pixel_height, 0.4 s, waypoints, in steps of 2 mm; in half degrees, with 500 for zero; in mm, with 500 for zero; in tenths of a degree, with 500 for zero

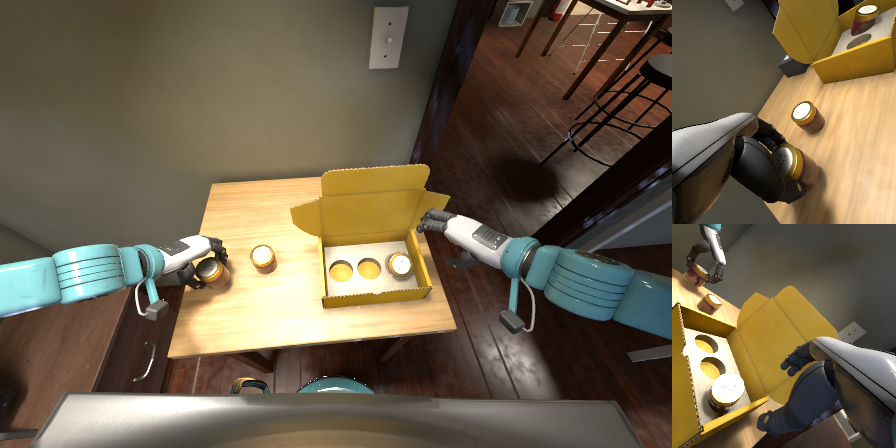R 200 437 262, -18 91 38, -60 -41 68, 70, tips 15 4 124, 21 89 125, 4 89 125. L -273 516 242, 2 100 3, -43 3 -90, 48, tips 15 -15 125, 21 -77 125, 4 -78 125. Base. Camera 1371, 0 81 58, 100 0 0

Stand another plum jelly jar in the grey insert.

R404263435501501478501t500500500i500500500m500500500 L210270428500500500485t501484498i499511498m500506499 B500500500
